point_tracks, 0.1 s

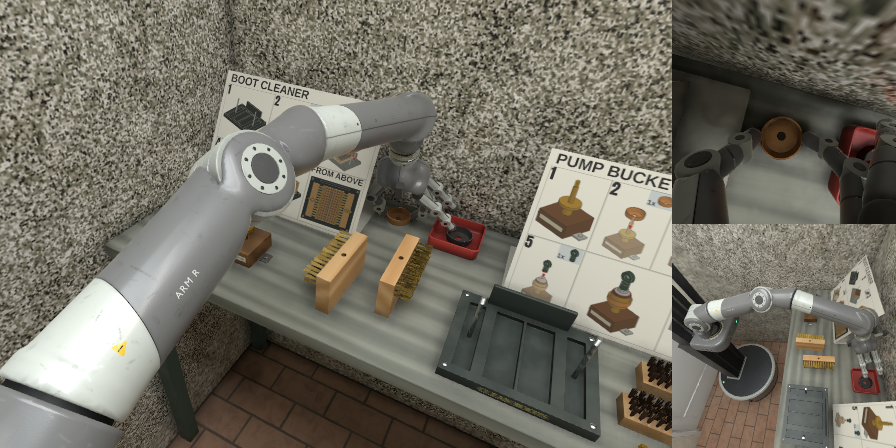R 153 -30 986, 8 61 79, 97 14 -20, 53, tips 0 -42 176, 30 119 162, 0 34 178, -30 118 162. Base. Camera 586, 6 -80 -60
0: (401.7, 175.1, 0.891)
1: (384.0, 208.3, 0.994)
2: (414.9, 212.4, 0.979)
3: (0.000, -0.042, 0.176)
4: (0.030, 0.119, 0.162)
5: (0.000, 0.034, 0.178)
6: (-0.030, 0.118, 0.162)
base: (0.000, 0.000, 0.000)

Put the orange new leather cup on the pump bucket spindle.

0: (404.2, 171.9, 0.883)
1: (389.5, 206.3, 0.984)
2: (414.4, 209.4, 0.972)
3: (0.000, -0.025, 0.172)
4: (0.030, 0.111, 0.168)
5: (0.000, 0.014, 0.172)
6: (-0.030, 0.110, 0.168)
